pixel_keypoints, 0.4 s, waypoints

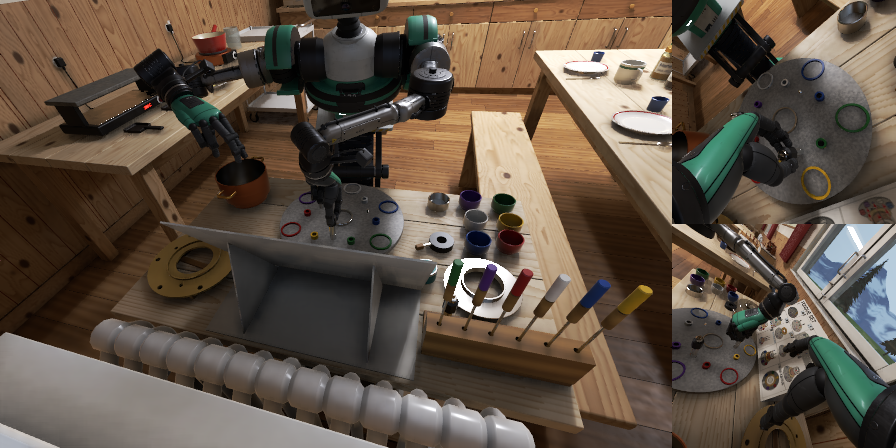R -244 -157 676, 27 81 52, 71 19 -67, 96, tips 15 -12 123, 23 106 124, 6 106 125, -10 40 67, -21 39 60. L -12 -15 733, -1 91 42, -22 41 -89, 17, tips 20 -31 124, 24 -63 125, 4 -63 125, -10 -43 56, -22 -42 51. Base. Camera 1261, -7 -74 -67

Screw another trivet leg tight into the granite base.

R364312501380392500404395500t500500500i500500500m500500500r500500500l500500500 L498416497492492510497487490t490465483i498517494m501517491r500500500l500500500
